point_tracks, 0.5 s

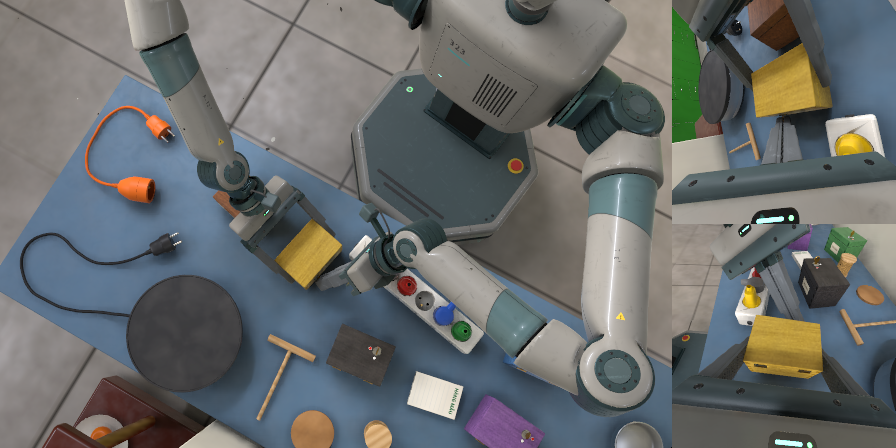R -55 59 1162, 53 59 61, -66 74 -13, 110. L -22 114 1151, -62 32 72, 53 -50 68, 1. Base. Camera 1192, 0 -18 -98
0: (270.7, 217.0, 1.089)
1: (328.9, 228.7, 1.170)
2: (285.0, 277.4, 1.154)
10: (363.8, 264.8, 1.065)
11: (326.6, 278.1, 1.159)
12: (320.8, 284.1, 1.144)
base: (0.000, 0.000, 0.000)

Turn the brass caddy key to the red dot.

0: (271.2, 216.6, 1.092)
1: (327.6, 230.0, 1.172)
2: (287.2, 274.9, 1.157)
10: (364.6, 263.5, 1.069)
11: (329.8, 274.8, 1.168)
12: (317.5, 287.3, 1.137)
